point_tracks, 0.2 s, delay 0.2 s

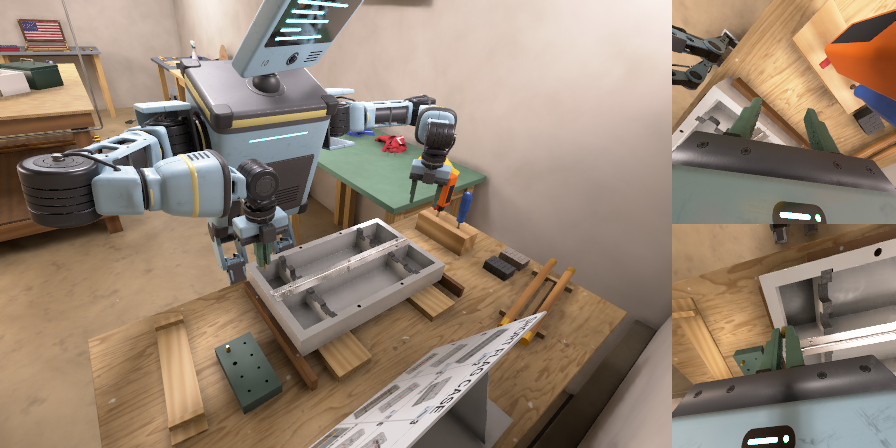R -172 85 791, -6 84 53, 81 -27 52, 6. L 272 -72 1040, -7 84 54, 95 22 -23, 60. Base. Camera 643, 6 -84 -54
0: (259.3, 215.5, 0.727)
1: (257.3, 260.7, 0.784)
2: (267.6, 257.0, 0.798)
10: (430.9, 163.8, 0.976)
11: (435.4, 202.5, 1.030)
12: (409.6, 197.2, 1.049)
base: (0.000, 0.000, 0.000)

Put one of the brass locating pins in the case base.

0: (286.1, 191.7, 0.789)
1: (283.7, 234.7, 0.849)
2: (290.6, 232.4, 0.859)
